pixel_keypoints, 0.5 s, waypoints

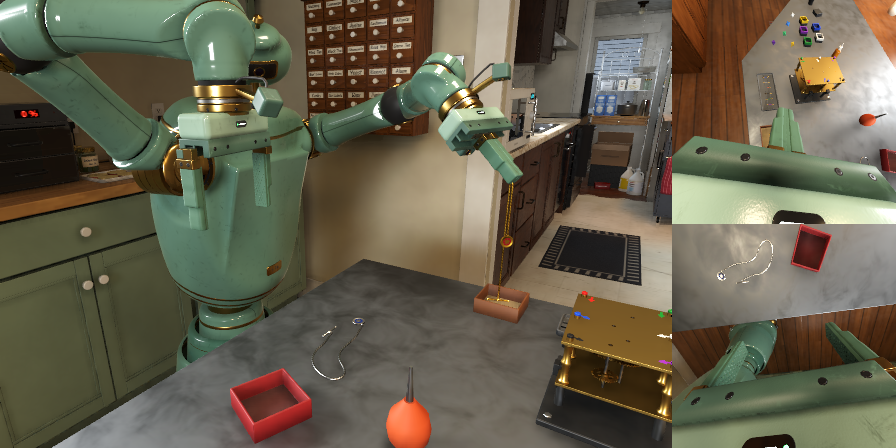R -133 -21 565, 2 95 30, -49 27 -83, 110. L 267 -77 664, 45 80 -39, -82 19 -55, 0. Camera 356, -2 -95 -30

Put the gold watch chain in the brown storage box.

R389332500 L625443546662533551670529551
